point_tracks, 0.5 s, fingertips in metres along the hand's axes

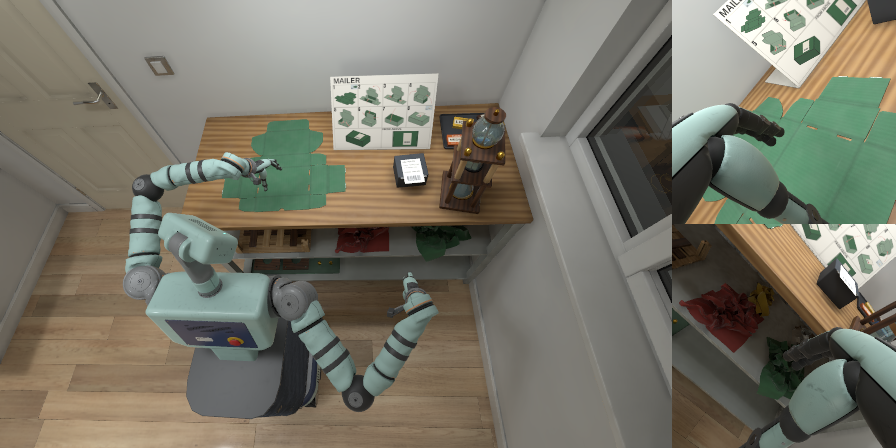R 231 225 1087, 7 47 88, 5 -88 46, 81, tips 13 -10 103, 18 89 104, 3 90 105. L -235 -170 1226, 24 50 83, -43 82 -37, 81, tips 13 10 103, 18 -89 104, 3 -90 105. Base. Camera 2001, -8 -47 -88
0: (410.2, 280.0, 0.981)
1: (406.3, 306.9, 1.064)
2: (404.8, 276.8, 1.110)
3 thumb: (0.013, -0.010, 0.103)
4 index: (0.018, 0.089, 0.104)
5 middle: (0.003, 0.090, 0.105)
10: (257.2, 155.3, 1.127)
11: (264.5, 187.8, 1.208)
12: (278.2, 166.8, 1.245)
13 thumb: (0.013, 0.010, 0.103)
14 index: (0.018, -0.089, 0.104)
15 middle: (0.003, -0.090, 0.105)
base: (0.000, 0.000, 0.000)

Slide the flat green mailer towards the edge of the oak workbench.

0: (410.1, 280.1, 0.981)
1: (406.2, 307.0, 1.064)
2: (404.7, 276.9, 1.110)
10: (226.6, 135.6, 1.226)
11: (238.9, 160.3, 1.334)
12: (251.7, 138.9, 1.337)
